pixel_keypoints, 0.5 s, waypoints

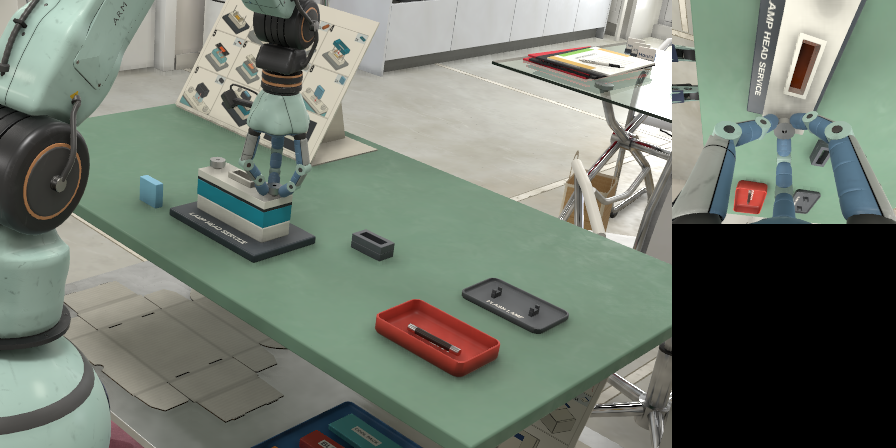R -95 -59 1491, -10 91 40, 86 -12 49, 18, tips 0 -16 146, 15 8 146, -16 9 146. Base. Camera 629, 10 -91 -40

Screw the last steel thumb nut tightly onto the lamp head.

R444327501433436512444444491t499509496i486497494m511492494 B500500500
